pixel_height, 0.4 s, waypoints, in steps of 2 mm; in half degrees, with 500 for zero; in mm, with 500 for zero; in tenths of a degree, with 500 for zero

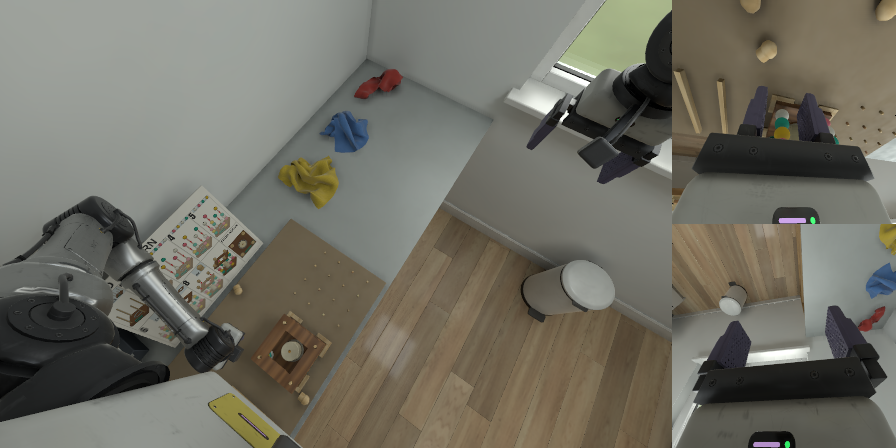R 345 342 253, 0 100 0, -83 0 56, 94. L -285 838 -8, -8 100 5, 49 0 87, 39. Base. Camera 1790, 0 92 38, 100 0 0

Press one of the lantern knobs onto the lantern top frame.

R572151724 L206347444502494505500 B500500500
